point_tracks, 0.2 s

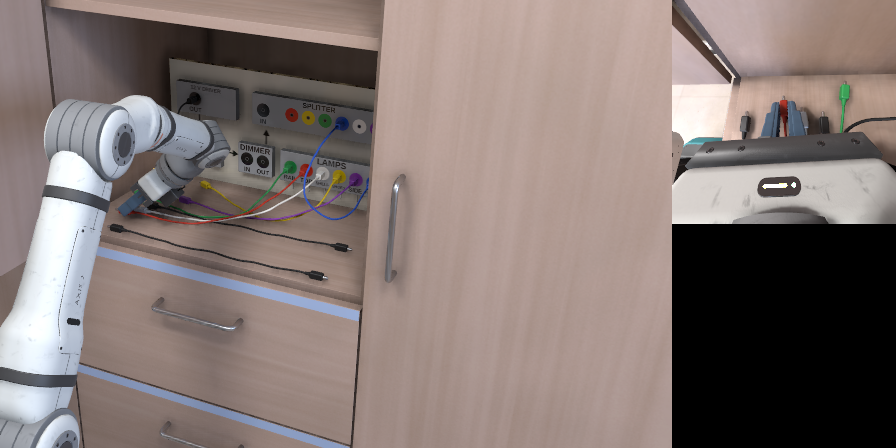R -396 -33 1495, -74 49 46, 28 -40 87, 11. Base. Camera 655, 5 -90 -43
0: (167.7, 173.3, 1.440)
1: (123.2, 208.9, 1.482)
2: (131.5, 202.8, 1.509)
base: (0.000, 0.000, 0.000)

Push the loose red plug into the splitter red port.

0: (172.4, 159.6, 1.421)
1: (130.5, 193.4, 1.475)
2: (136.6, 189.7, 1.492)
